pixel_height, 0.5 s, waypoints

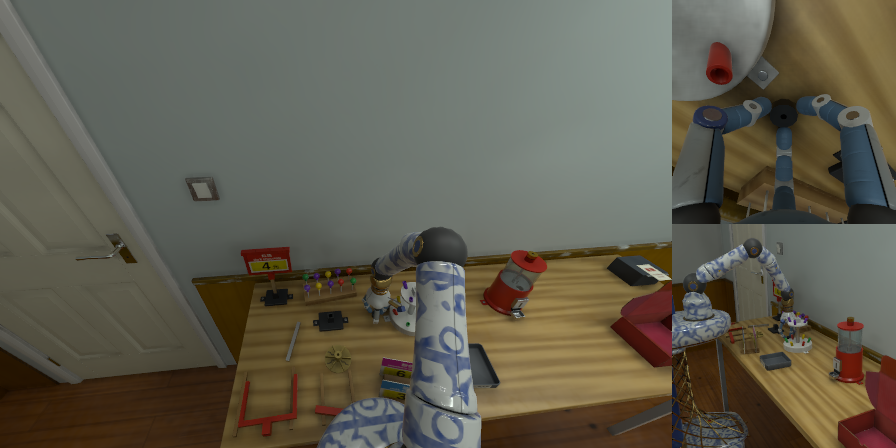R 152 826 537, 1 100 1, -94 1 -34, 32, tips 0 -23 146, 21 12 146, -21 13 146. Base. Camera 846, 0 59 80, 100 0 0

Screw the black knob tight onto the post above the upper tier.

R375312021500501500476t500520491i476486486m524486486 B500500500
